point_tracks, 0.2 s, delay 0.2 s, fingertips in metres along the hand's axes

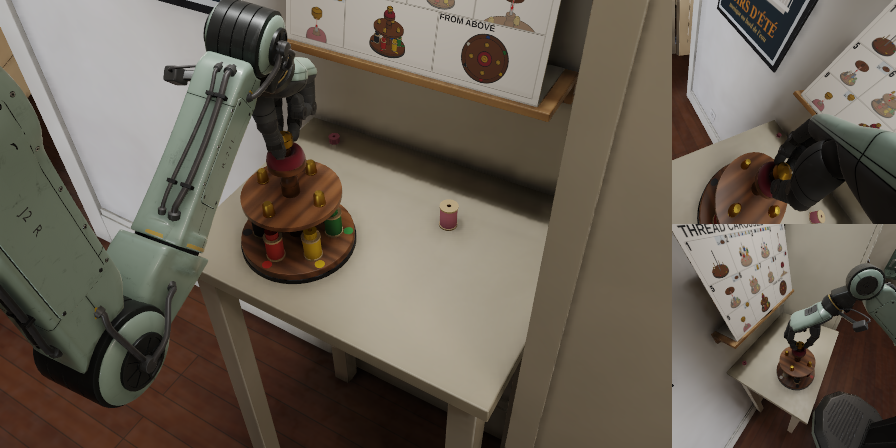R -77 -121 973, 7 71 70, 17 -70 69, 21, tips 19 36 148, 31 75 150, 8 77 149, -13 50 70. Camera 800, -8 -71 -70
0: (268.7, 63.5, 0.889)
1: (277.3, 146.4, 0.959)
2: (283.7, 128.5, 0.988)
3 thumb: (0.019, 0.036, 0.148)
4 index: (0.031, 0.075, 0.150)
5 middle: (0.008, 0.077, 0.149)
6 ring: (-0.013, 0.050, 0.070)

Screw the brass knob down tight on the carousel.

0: (267.2, 63.4, 0.890)
1: (273.1, 142.0, 0.967)
2: (286.2, 132.6, 0.980)
3 thumb: (0.021, 0.044, 0.146)
4 index: (0.030, 0.069, 0.148)
5 middle: (0.007, 0.072, 0.148)
6 ring: (-0.013, 0.050, 0.068)
